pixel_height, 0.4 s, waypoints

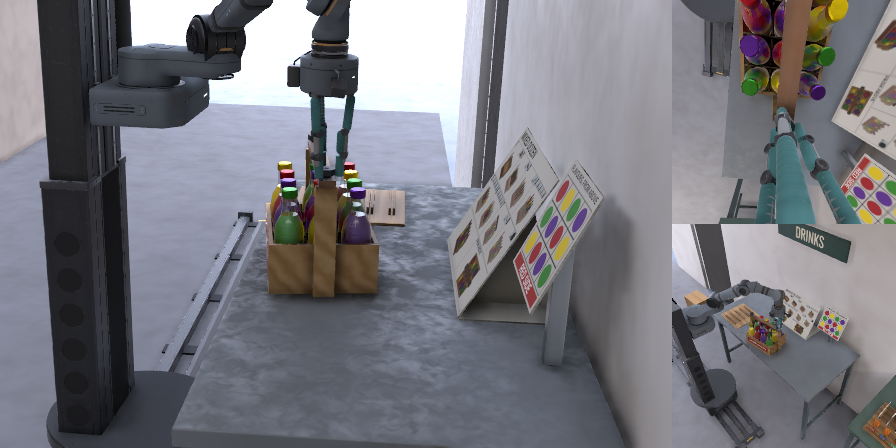R -4 420 1596, 0 100 1, 59 -1 81, 29. Base. Camera 660, 1 31 95, 100 -3 0

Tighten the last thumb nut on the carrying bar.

R326167240500525500495 B500500500
